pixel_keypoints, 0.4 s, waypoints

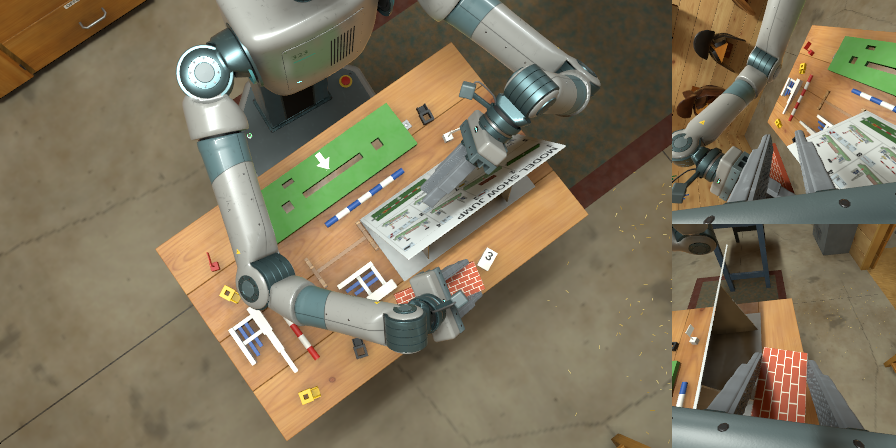R 274 117 1205, 59 -25 77, 39 92 0, 61. L 180 -59 1113, -58 64 50, 4 -60 80, 32. Base. Camera 2292, 1 -14 -99

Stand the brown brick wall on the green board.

R600569448633504427634554453 L635389499590444500593466500 B500500500
